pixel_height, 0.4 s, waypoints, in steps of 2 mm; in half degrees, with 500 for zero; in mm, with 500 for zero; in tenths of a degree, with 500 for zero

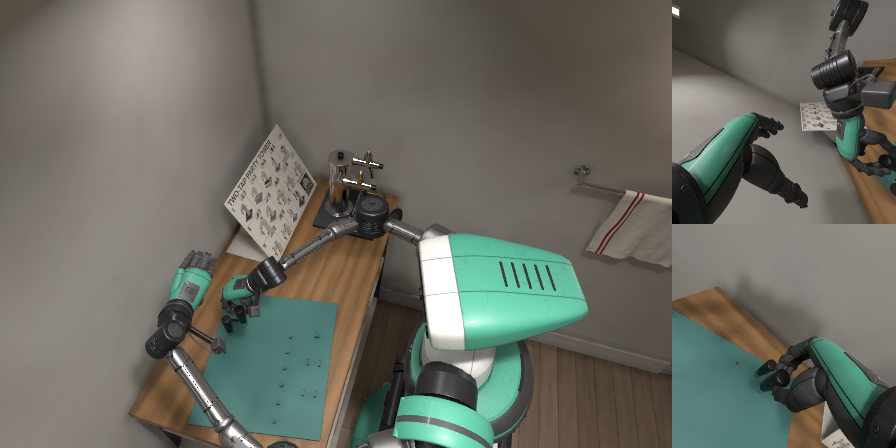R -250 1137 643, -1 100 0, -98 -1 18, 20, tips 15 30 124, 24 65 125, 6 64 125, -10 42 56, -22 41 51. L -308 923 594, -25 76 60, -39 49 -78, 96, tips 15 12 123, 21 -106 124, 4 -106 125, -13 -107 122, -28 -104 102. Base. Camera 2084, 1 76 65, 100 -2 0

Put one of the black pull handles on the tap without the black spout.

R262278496500504499485t502516495i498491497m500493497r500500500l500500500 L199282581 B500500500
